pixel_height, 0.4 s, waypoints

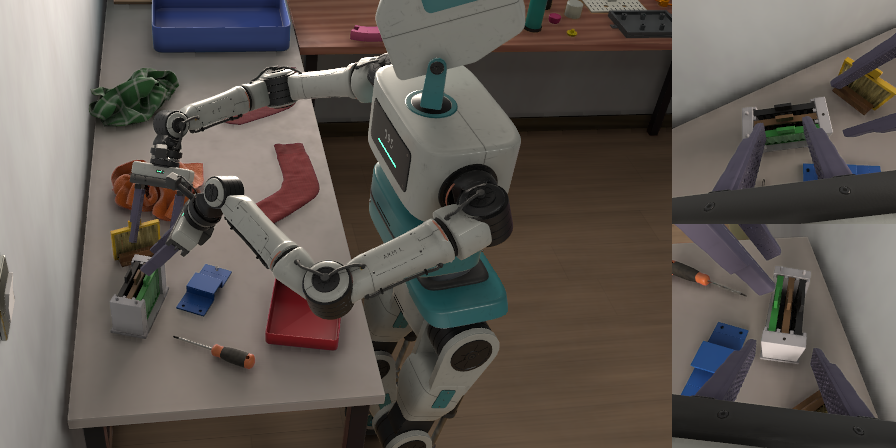R -313 1284 1449, -11 78 -62, -99 0 17, 74. L -291 1242 1343, -59 80 10, 16 0 99, 50. Base. Camera 1403, 5 64 77, 100 -7 0

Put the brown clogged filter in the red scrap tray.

R147267070 L140270121500501502497 B500500500
